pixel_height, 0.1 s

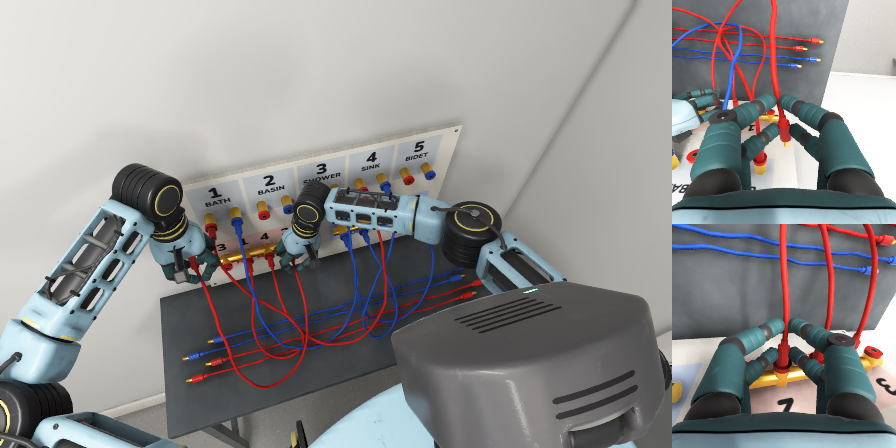R -96 824 471, -25 97 -7, -89 -26 -38, 3, tips 18 -7 130, 19 12 132, -19 11 131, -19 -13 130. L -257 635 345, 0 100 0, -93 0 -36, 1, tips 19 2 130, 19 -15 132, -19 -11 130, -19 13 130. Base. Camera 970, 1 82 58, 100 -1 0

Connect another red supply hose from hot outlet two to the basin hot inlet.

R294264150500500500525t500483501i500511499m500512500r500490501 L194269335500500500499t500479487i500536478m500531481r500470482
